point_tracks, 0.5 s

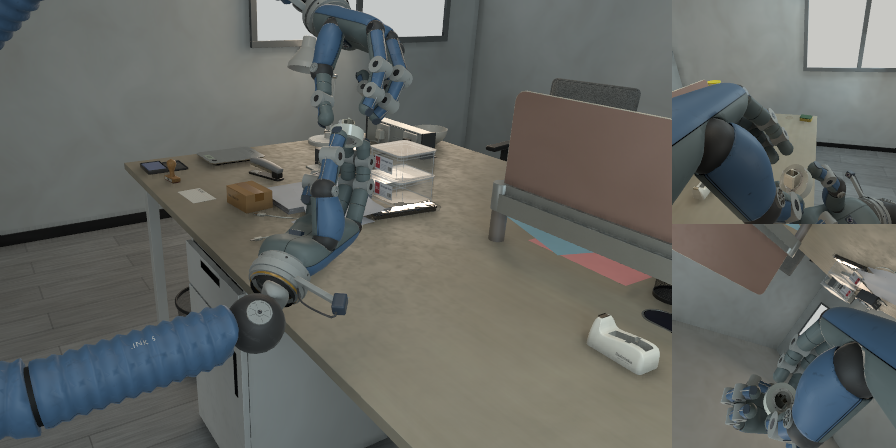R 15 -120 950, 18 -98 1, 37 8 93, 47, tips 27 38 198, 42 111 200, 11 112 200, -18 66 101. L 21 -186 965, -12 96 -24, -82 4 57, 62, tips 26 -31 198, 41 -118 200, 11 -119 200, -18 -65 107. Camera 625, 2 -93 -37
0: (331.1, 221.9, 0.948)
1: (337.0, 143.2, 0.919)
2: (351.9, 151.6, 0.981)
3: (0.027, 0.038, 0.198)
4: (0.042, 0.111, 0.200)
5: (0.011, 0.112, 0.200)
6: (-0.018, 0.066, 0.101)
10: (356.4, 41.0, 0.993)
11: (327.5, 111.1, 0.988)
12: (369.8, 103.7, 0.942)
13: (0.026, -0.031, 0.198)
14: (0.041, -0.118, 0.200)
15: (0.011, -0.119, 0.200)
16: (-0.018, -0.065, 0.107)

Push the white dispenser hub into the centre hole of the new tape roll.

0: (331.3, 221.9, 0.948)
1: (337.3, 143.3, 0.920)
2: (351.9, 151.4, 0.980)
3: (0.026, 0.039, 0.197)
4: (0.042, 0.110, 0.200)
5: (0.011, 0.111, 0.199)
6: (-0.018, 0.066, 0.100)
10: (355.1, 52.2, 0.989)
11: (326.0, 122.4, 0.983)
12: (368.4, 115.4, 0.937)
13: (0.027, -0.031, 0.198)
14: (0.042, -0.118, 0.200)
16: (-0.018, -0.065, 0.106)
